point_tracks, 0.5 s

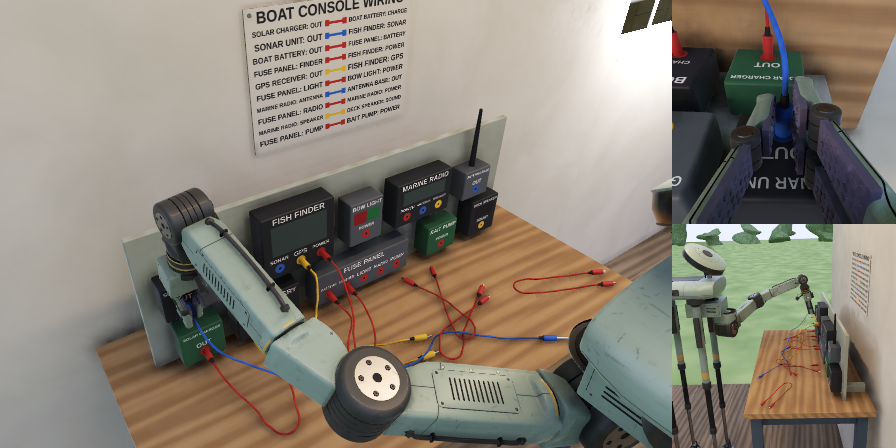R -261 157 951, -16 69 71, -80 33 -49, 11. Base. Camera 853, 1 -83 -56
0: (187.3, 268.3, 0.866)
1: (198.4, 306.2, 0.959)
2: (181.9, 313.4, 0.943)
base: (0.000, 0.000, 0.000)

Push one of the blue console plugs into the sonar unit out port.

0: (186.9, 268.4, 0.864)
1: (201.4, 305.2, 0.960)
2: (179.1, 315.1, 0.939)
